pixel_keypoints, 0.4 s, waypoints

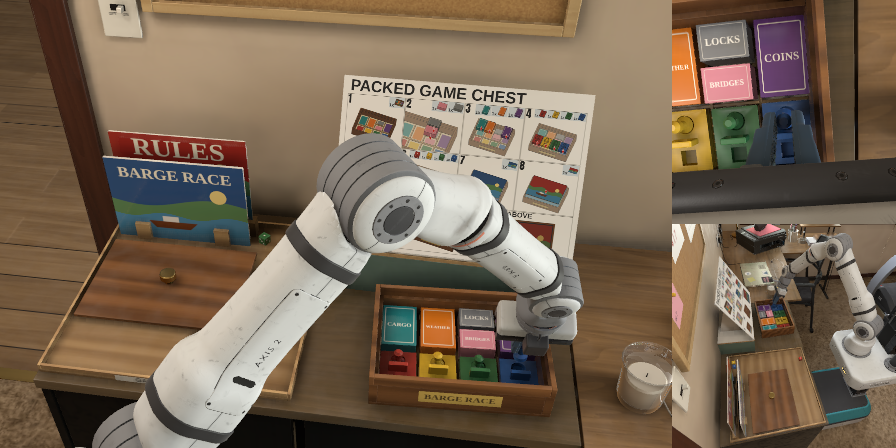R 298 193 1212, 4 49 87, 99 6 -8, 14. Base. Camera 1007, 0 -77 -64

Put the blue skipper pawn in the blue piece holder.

R698643506677685505691686506 B500500500
